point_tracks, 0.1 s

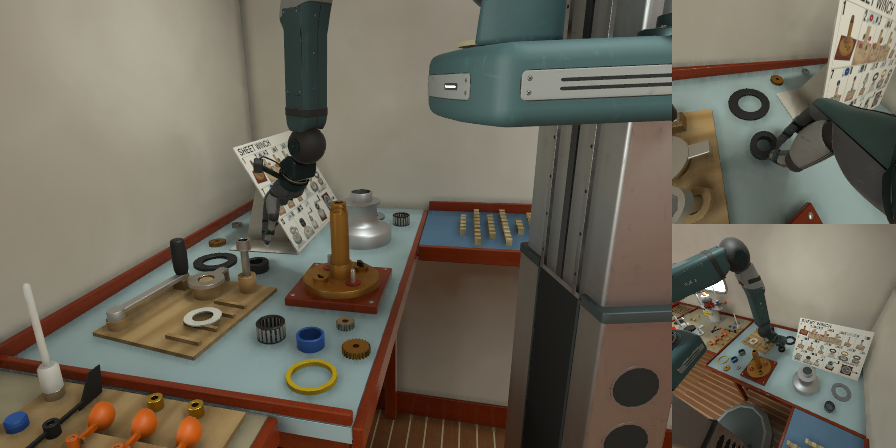R -154 27 1015, -23 97 5, -31 -12 94, 5, tips 15 34 124, 16 63 126, 6 44 67. Base. Camera 408, -4 -95 -30
0: (277.8, 182.6, 1.009)
1: (266.7, 235.9, 1.003)
2: (264.9, 234.3, 1.026)
3: (0.015, 0.034, 0.124)
4: (0.016, 0.063, 0.126)
5: (0.006, 0.044, 0.067)
base: (0.000, 0.000, 0.000)

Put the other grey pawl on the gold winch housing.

0: (270.0, 177.5, 1.001)
1: (270.4, 232.3, 0.996)
2: (267.4, 231.8, 1.013)
3: (0.016, 0.039, 0.123)
4: (0.016, 0.057, 0.124)
base: (0.000, 0.000, 0.001)
